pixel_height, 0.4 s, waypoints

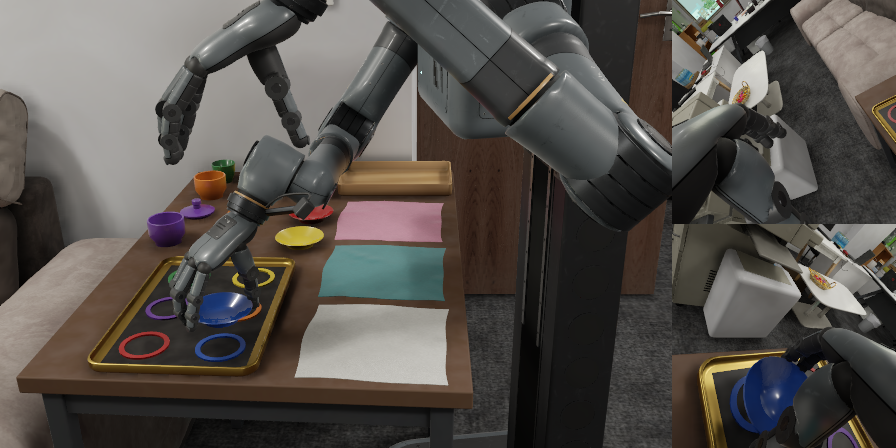R -186 520 956, -3 100 -2, -81 -4 -59, 86, tips 19 -2 124, 29 103 124, 6 99 125, -17 92 121. L -103 196 701, 0 100 0, 100 0 9, 96, tips 17 13 122, 29 -106 123, 6 -107 125, -18 -107 121. Base. Camera 584, -2 38 92, 100 4 0

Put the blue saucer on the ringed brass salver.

R222321048499500500486t500505501i500497501m500499500r500500500 L237137389 B500500500
